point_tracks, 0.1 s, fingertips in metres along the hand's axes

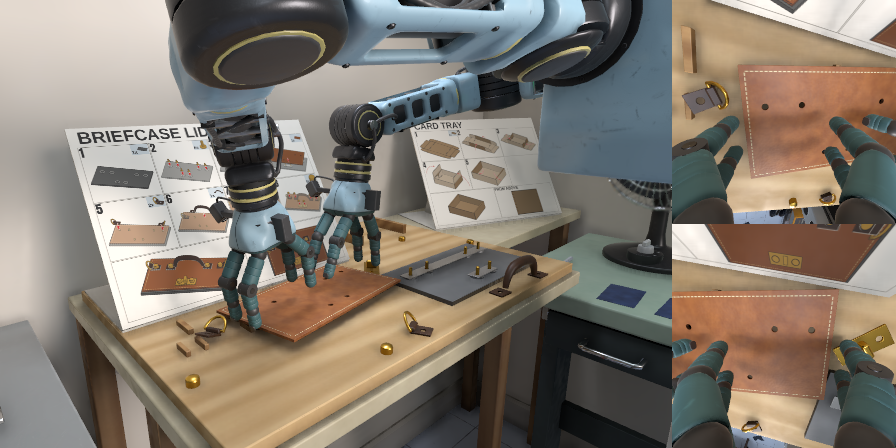R 15 62 755, -8 99 14, 60 -7 79, 112, tips 19 -66 131, 19 66 131, -19 66 131, -19 -66 131. L -85 97 630, 12 92 38, 60 -38 71, 93, tips 19 55 131, 19 -54 131, -19 -55 131, -19 55 131. Base. Camera 314, -1 -97 -26
0: (350.1, 188.0, 0.737)
1: (318.8, 266.3, 0.702)
2: (366.1, 255.6, 0.807)
3 thumb: (0.019, -0.066, 0.131)
4 index: (0.019, 0.066, 0.131)
5 middle: (-0.019, 0.066, 0.131)
6 ring: (-0.019, -0.066, 0.131)
10: (257.0, 212.8, 0.583)
11: (300.3, 274.6, 0.670)
12: (242.8, 314.7, 0.590)
13 thumb: (0.019, 0.055, 0.131)
14 index: (0.019, -0.054, 0.131)
15 middle: (-0.019, -0.055, 0.131)
16 ring: (-0.019, 0.055, 0.131)
base: (0.000, 0.000, 0.000)

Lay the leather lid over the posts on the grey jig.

0: (350.1, 195.7, 0.741)
1: (319.0, 274.0, 0.706)
2: (366.0, 262.4, 0.810)
3 thumb: (0.019, -0.067, 0.131)
4 index: (0.019, 0.067, 0.130)
6 ring: (-0.019, -0.067, 0.131)
10: (257.2, 222.6, 0.586)
11: (300.2, 282.9, 0.672)
12: (242.9, 323.9, 0.592)
14 index: (0.019, -0.055, 0.131)
